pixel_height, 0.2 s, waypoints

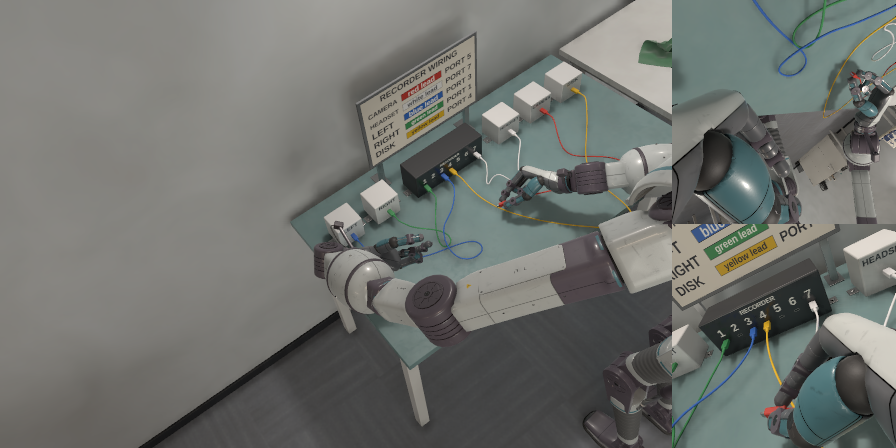R 234 1499 1156, -78 57 -26, -25 10 96, 0, tips 23 45 153, 25 70 155, 9 56 79. L -30 1345 930, 91 -41 3, -41 -91 -6, 11, tips 21 -36 153, 23 -80 155, 9 -54 93. Base. Camera 1560, -15 79 60, 98 19 0

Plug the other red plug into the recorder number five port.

R491204070490508502500t501508498i501492498m500500500 L421242215500500500499t500499500m500500500 B500500500
